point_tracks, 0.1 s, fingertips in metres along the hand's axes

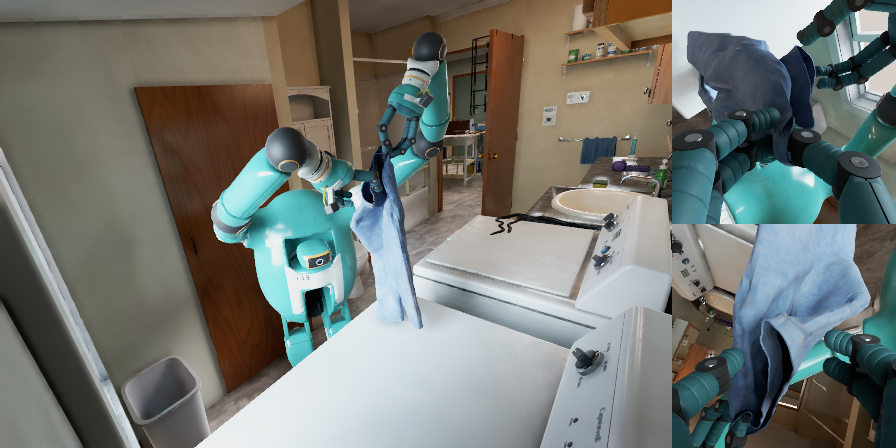R 58 -70 693, 60 23 77, -80 27 54, 59, tips 0 -39 145, 12 37 146, -12 37 146. L 124 -177 731, -36 92 17, -88 -28 -37, 0, tips 0 3 145, 12 -11 146, -12 -10 146. Base. Camera 598, -11 -94 -34
0: (328.2, 173.1, 0.600)
1: (376.1, 186.2, 0.671)
2: (346.4, 197.6, 0.714)
3 thumb: (0.000, -0.039, 0.145)
4 index: (0.012, 0.037, 0.146)
5 middle: (-0.012, 0.037, 0.146)
10: (407.6, 98.9, 0.711)
11: (383.7, 147.0, 0.728)
12: (390.6, 150.2, 0.735)
13 thumb: (0.000, 0.003, 0.145)
14 index: (0.012, -0.011, 0.146)
15 middle: (-0.012, -0.010, 0.146)
base: (0.000, 0.000, 0.000)

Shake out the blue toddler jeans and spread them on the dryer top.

0: (333.8, 176.0, 0.614)
1: (379.8, 188.5, 0.686)
2: (350.2, 199.9, 0.728)
4 index: (0.012, 0.037, 0.147)
5 middle: (-0.012, 0.037, 0.147)
10: (407.5, 98.7, 0.711)
11: (383.6, 146.8, 0.728)
12: (390.5, 149.9, 0.735)
13 thumb: (0.000, -0.022, 0.129)
14 index: (0.012, 0.008, 0.137)
15 middle: (-0.012, 0.008, 0.137)
